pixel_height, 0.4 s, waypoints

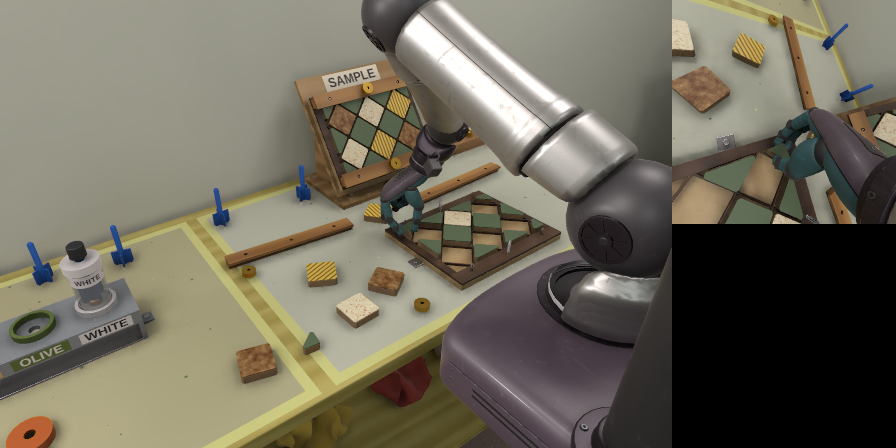R 122 576 889, 20 98 -4, -96 20 21, 13, tips 15 30 124, 24 57 125, 6 59 125, -10 43 56, -22 42 51. Base. Camera 610, -2 53 84, 100 4 0

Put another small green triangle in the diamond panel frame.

R406227031504500520488t502513496i499496499m500497499r500500500l500500500 B500500500
